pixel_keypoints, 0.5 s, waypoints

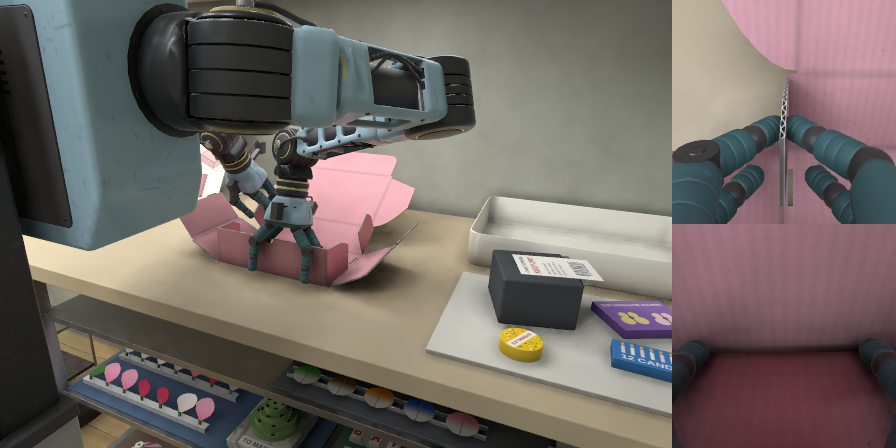R -96 82 836, -12 99 10, 90 15 -42, 94, tips 19 -55 131, 19 55 132, -19 56 131, -19 -55 131. L -166 -34 1020, 24 64 73, 89 16 -43, 0, tips 19 6 131, 19 -6 131, -19 -21 131, -19 22 131. Base. Camera 1223, 1 -95 -33

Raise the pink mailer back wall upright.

R455473504424561501473579504t501500500i500498500m500499500r500499500 L400416482420486470412484470t500477487i500537470m500500500r500500500 B500500500
